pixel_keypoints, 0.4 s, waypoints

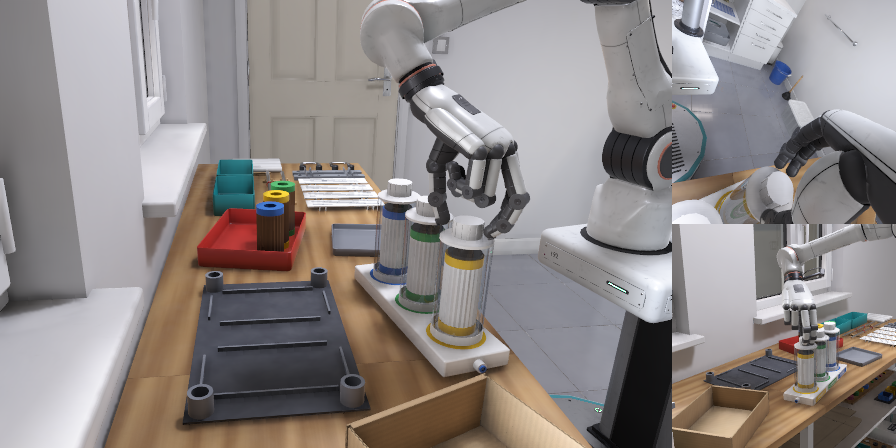R 195 -9 815, -2 94 33, 84 20 -51, 57, tips 21 28 176, 34 105 178, 9 106 178, -14 57 94, -31 55 85. Base. Camera 484, 3 -94 -33

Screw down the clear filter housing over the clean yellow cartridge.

R639372500617487491645496512t500515500i500485500m500483499r500500501l500500500 B500500500
